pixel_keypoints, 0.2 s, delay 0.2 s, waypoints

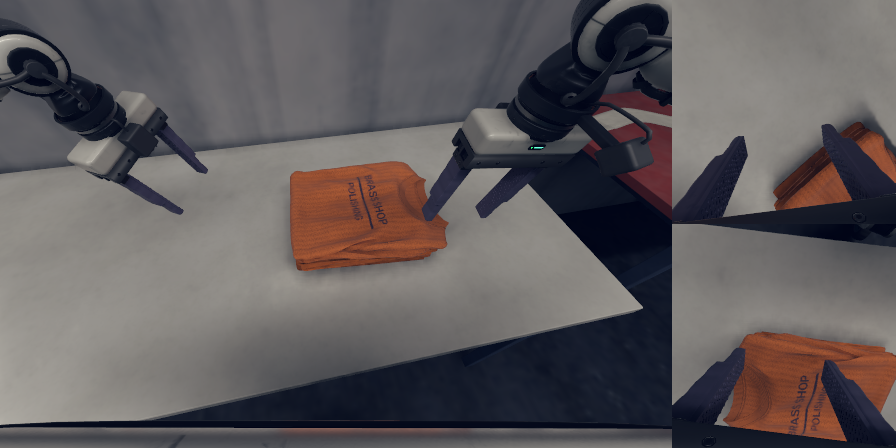R 194 -23 423, -11 52 85, -99 5 -16, 85. L -289 -71 514, 17 41 90, 33 -88 34, 83. Base. Head 0 52. Camera 563, 0 -62 -78

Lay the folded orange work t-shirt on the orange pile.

R724381503691463505632467509 L272395441344425462319499436 B500500500 E496500
